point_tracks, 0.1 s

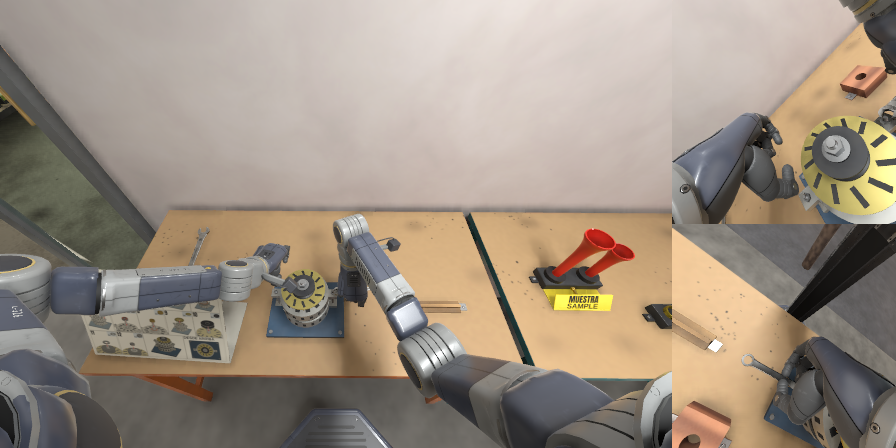R 67 192 777, 8 34 94, 1 94 -35, 0, tips 18 35 107, 19 55 108, 6 45 63, -10 43 56, -22 42 51. L -153 131 765, 3 53 85, -25 82 -51, 20, tips 17 -22 107, 17 -71 108, 6 -43 74, -10 -40 66, -22 -39 59. Base. Head 0 50. Camera 837, 0 -64 -77
0: (358.2, 283.7, 0.664)
1: (358.1, 285.7, 0.780)
2: (358.3, 292.7, 0.773)
3: (0.018, 0.035, 0.107)
4: (0.019, 0.055, 0.108)
5: (0.006, 0.045, 0.063)
6: (-0.010, 0.043, 0.056)
7: (-0.022, 0.042, 0.051)
10: (271.8, 250.2, 0.663)
11: (279.0, 275.5, 0.755)
12: (283.9, 262.6, 0.775)
13: (0.017, -0.022, 0.107)
14: (0.017, -0.071, 0.108)
15: (0.006, -0.043, 0.074)
16: (-0.010, -0.040, 0.066)
17: (-0.022, -0.039, 0.059)
base: (0.000, 0.000, 0.000)
head: (0.001, 0.872)

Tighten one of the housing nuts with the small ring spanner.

0: (356.7, 284.0, 0.664)
1: (356.7, 285.8, 0.779)
2: (357.0, 293.0, 0.772)
3: (0.019, 0.043, 0.102)
4: (0.020, 0.051, 0.106)
5: (0.006, 0.045, 0.064)
6: (-0.011, 0.043, 0.055)
7: (-0.021, 0.042, 0.051)
10: (271.9, 250.2, 0.663)
11: (279.0, 275.5, 0.754)
12: (284.0, 262.6, 0.775)
15: (0.006, -0.044, 0.073)
17: (-0.021, -0.039, 0.059)
